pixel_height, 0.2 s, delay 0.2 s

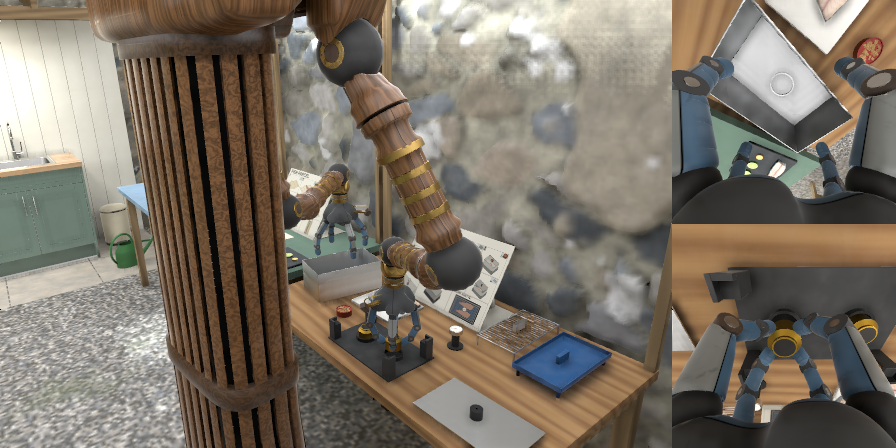R 142 799 1265, 0 100 0, 16 0 99, 42, tips 0 -30 178, 31 0 178, 0 31 178, -30 0 178. L -2 687 1749, 1 100 -2, 41 -2 -91, 176, tips 0 98 179, 97 0 179, 0 -97 179, -98 0 179. Base. Camera 862, -1 32 95, 100 4 0

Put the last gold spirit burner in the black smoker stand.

R392339060501500500485t500529482i459500472m501458472r540500473 L340244177501499501501t500500500i500500500m500500500r500500500
